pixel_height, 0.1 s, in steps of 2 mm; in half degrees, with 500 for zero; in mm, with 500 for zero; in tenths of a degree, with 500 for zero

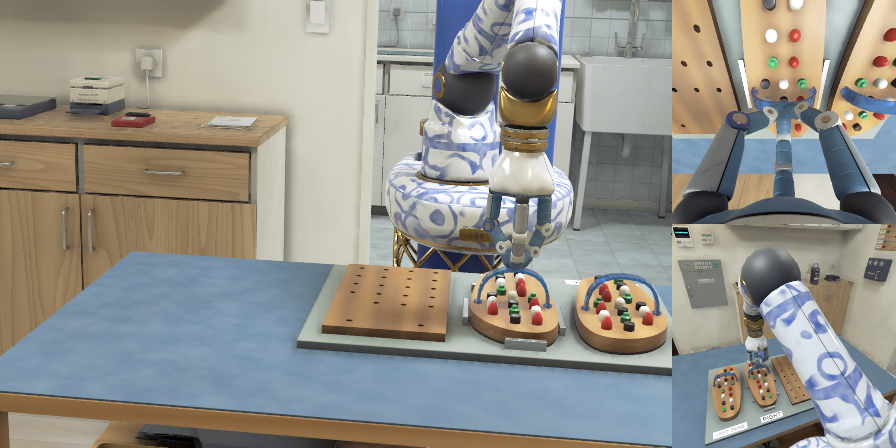R 254 368 1344, 0 100 -2, 79 -1 -61, 0, tips 0 -8 146, 7 3 146, -5 3 146. Base. Camera 1269, 1 24 97, 100 -3 0

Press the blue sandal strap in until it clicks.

R515258449501500500501t500512494i484491491m515491491
